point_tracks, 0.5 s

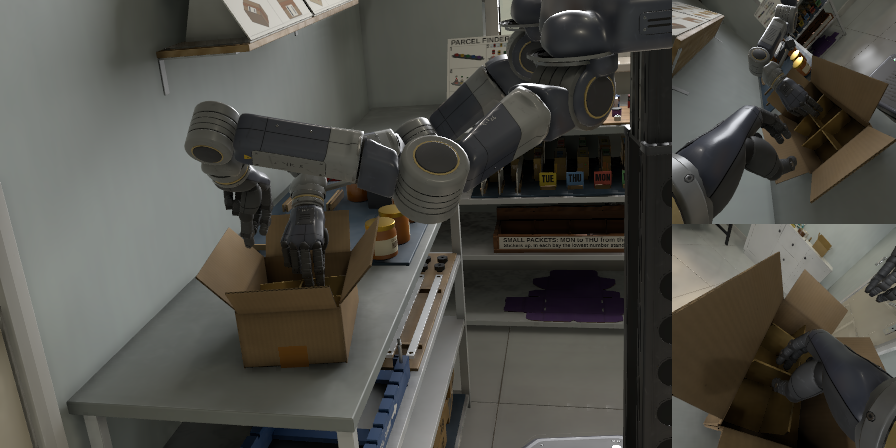R -32 105 1477, 10 97 24, -15 25 -96, 21, tips 15 29 125, 23 64 126, 6 64 126, -10 41 65, -22 39 59. L -130 14 1291, -2 89 45, -23 43 -87, 28, tips 15 -25 124, 24 -68 125, 6 -68 126, -10 -40 67, -21 -39 60. Base. Camera 668, -11 -94 -33
0: (309.9, 217.0, 1.449)
1: (319.1, 277.3, 1.497)
2: (315.3, 284.4, 1.458)
3: (0.015, 0.029, 0.125)
4: (0.023, 0.064, 0.126)
5: (0.006, 0.064, 0.126)
6: (-0.010, 0.041, 0.065)
7: (-0.022, 0.039, 0.059)
10: (250.8, 162.0, 1.237)
11: (248.2, 238.7, 1.270)
12: (257.7, 225.4, 1.312)
13: (0.015, -0.025, 0.124)
14: (0.024, -0.068, 0.125)
15: (0.006, -0.068, 0.126)
16: (-0.010, -0.040, 0.067)
17: (-0.021, -0.039, 0.060)
base: (0.000, 0.000, 0.000)

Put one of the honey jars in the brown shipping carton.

0: (306.6, 193.4, 1.435)
1: (316.4, 254.4, 1.487)
2: (311.7, 262.3, 1.440)
3: (0.015, 0.025, 0.125)
4: (0.023, 0.068, 0.126)
5: (0.006, 0.069, 0.126)
6: (-0.010, 0.040, 0.066)
7: (-0.021, 0.040, 0.060)
10: (250.8, 162.0, 1.237)
11: (248.3, 238.8, 1.270)
12: (257.7, 225.5, 1.312)
13: (0.015, -0.026, 0.124)
16: (-0.010, -0.040, 0.066)
17: (-0.021, -0.040, 0.060)
